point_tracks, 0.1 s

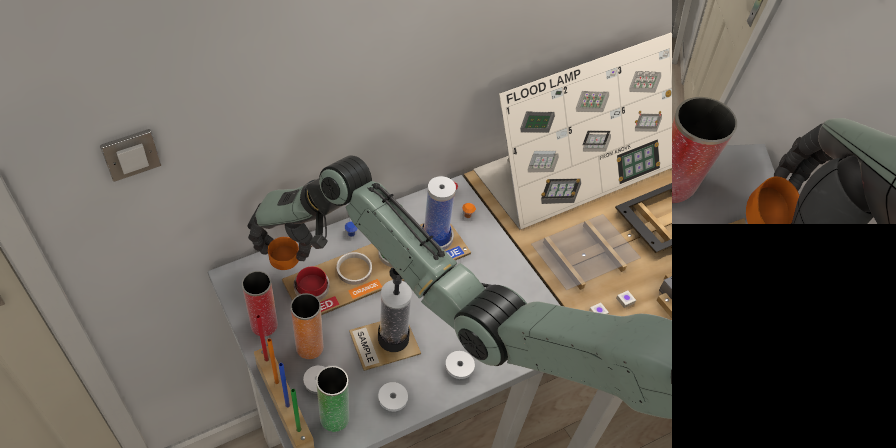R -103 47 1525, 1 61 79, -93 -28 23, 52, tips 20 19 148, 31 90 150, 9 90 150, -13 50 69. Camera 1339, -2 -61 -79
0: (277.4, 208.5, 1.430)
1: (299.0, 252.6, 1.517)
2: (264.7, 241.9, 1.534)
3: (0.020, 0.019, 0.148)
4: (0.031, 0.090, 0.150)
5: (0.009, 0.090, 0.150)
6: (-0.013, 0.050, 0.069)

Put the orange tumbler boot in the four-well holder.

0: (305.0, 205.3, 1.436)
1: (322.2, 248.1, 1.524)
2: (294.2, 240.7, 1.537)
3: (0.021, 0.032, 0.147)
4: (0.031, 0.083, 0.149)
5: (0.008, 0.083, 0.148)
6: (-0.013, 0.052, 0.068)
